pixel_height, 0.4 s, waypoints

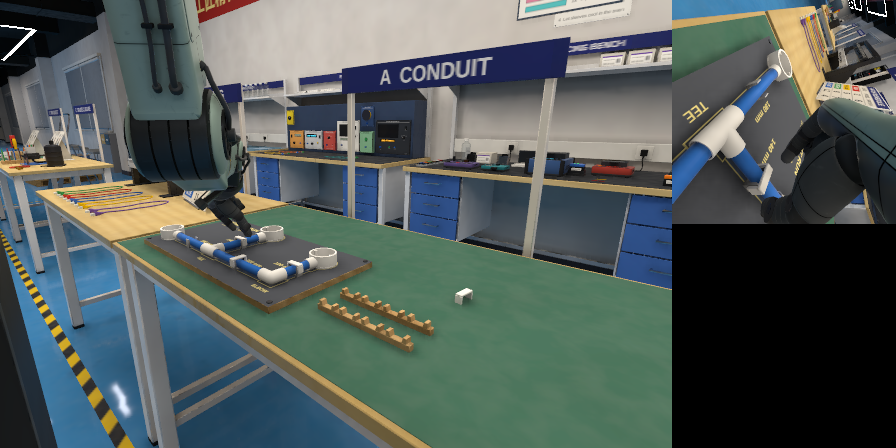R -258 269 931, 31 87 39, -73 -4 68, 31, tips 19 21 148, 19 90 150, 8 53 82, -13 49 75. Camera 337, 0 27 96, 100 1 0

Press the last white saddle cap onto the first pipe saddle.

R266213108491522510499t500501500i500500500m500500506r500500504
